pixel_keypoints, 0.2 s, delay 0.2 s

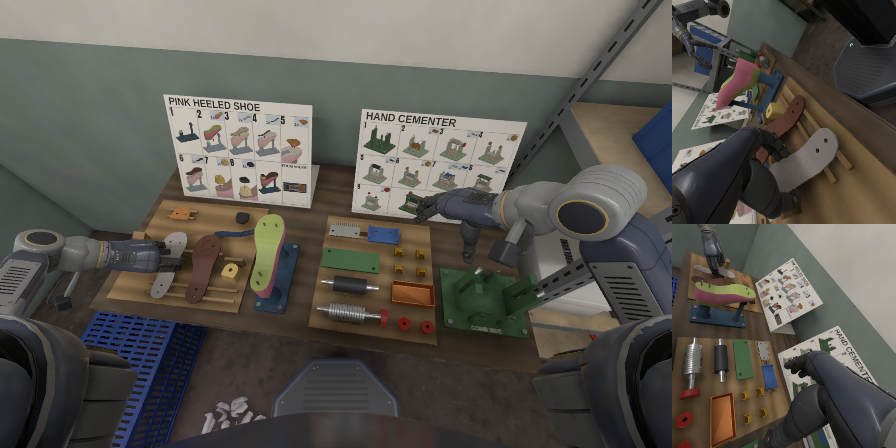R 204 25 515, 0 55 84, -64 -64 42, 96, tips 15 -12 123, 21 106 124, 4 106 125, -13 107 122, -28 104 102. L -448 101 714, 7 11 99, -99 -10 8, 46, tips 15 -16 124, 24 -76 125, 6 -79 125, -10 -40 59, -21 -39 54. Base. Head 0 57. Camera 697, 0 -54 -84

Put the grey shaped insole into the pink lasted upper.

R630459500 L289547441320544450338547452t500483497i499507499m500510498r500499497l500499498 B500500500
